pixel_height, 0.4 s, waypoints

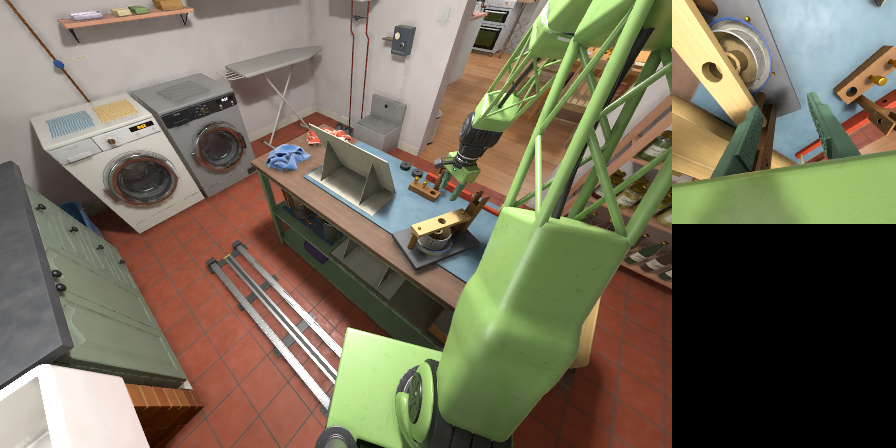R 411 568 609, -1 100 -1, -23 0 97, 57. Base. Camera 766, 0 78 63, 100 0 0

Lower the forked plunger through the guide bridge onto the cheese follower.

R448174207501514499500 B500500500
